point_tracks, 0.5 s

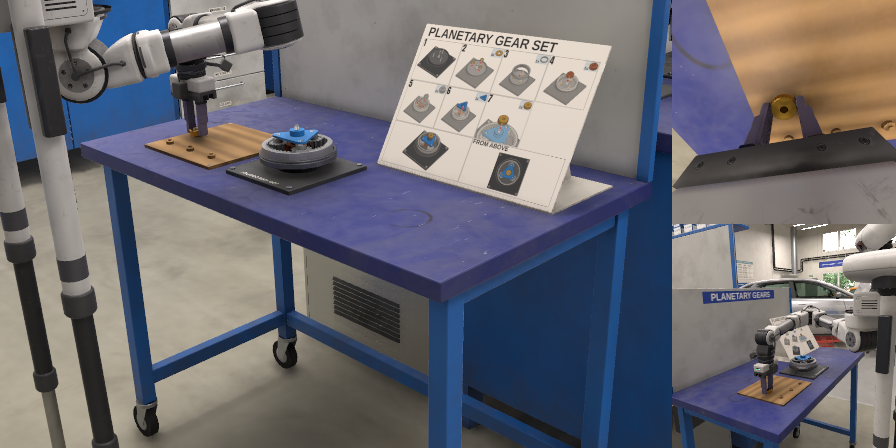R -315 -217 1988, 4 93 37, 70 24 -67, 34. Base. Camera 549, -4 -93 -37
0: (190.7, 75.2, 1.943)
1: (189.2, 125.5, 2.006)
2: (203.2, 129.4, 1.970)
base: (0.000, 0.000, 0.000)

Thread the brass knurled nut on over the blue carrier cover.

0: (195.0, 37.4, 1.889)
1: (194.7, 90.6, 1.949)
2: (206.4, 93.4, 1.919)
